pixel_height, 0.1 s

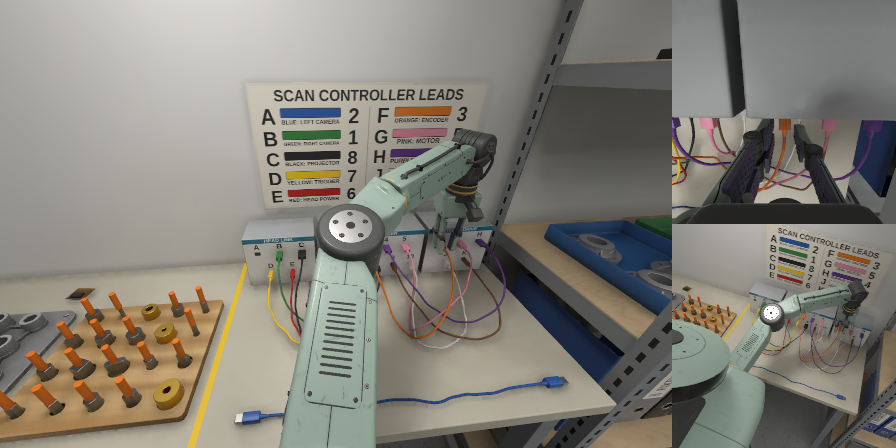R 281 379 563, -1 100 4, 99 0 12, 25. Base. Camera 489, 0 49 87, 100 0 0

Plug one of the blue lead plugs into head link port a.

R446240122 B500500500
